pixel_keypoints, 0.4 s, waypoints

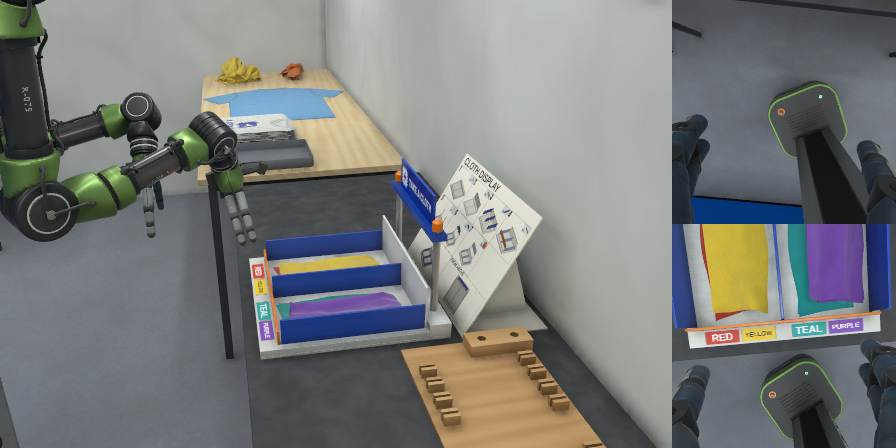R -197 -1 1443, 24 88 41, 17 38 -91, 126, tips 0 -76 145, 12 74 146, -12 74 146. L -416 -16 1511, 2 90 43, 18 42 -89, 126, tips 0 75 146, 12 -74 147, -12 -74 147. Base. Camera 795, -2 -91 -41

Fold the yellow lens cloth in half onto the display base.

done
